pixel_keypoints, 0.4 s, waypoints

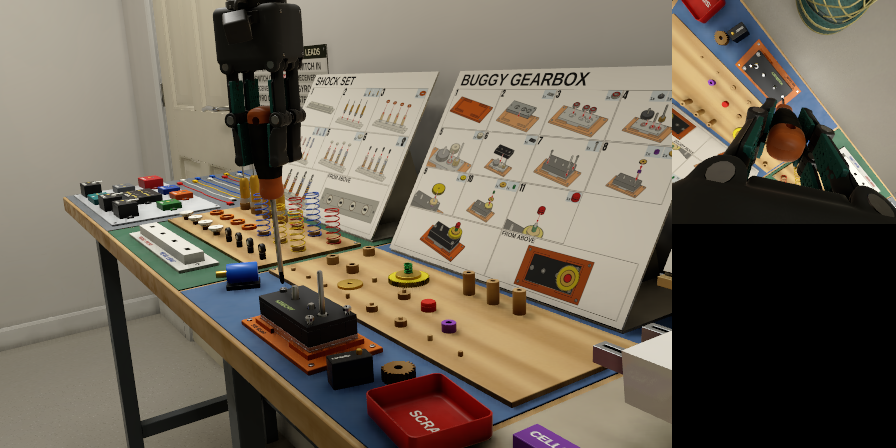R -74 -85 743, 6 97 24, -89 -6 45, 30. Camera 291, -6 -97 -24

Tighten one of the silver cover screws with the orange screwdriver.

R424214498451380522416386473
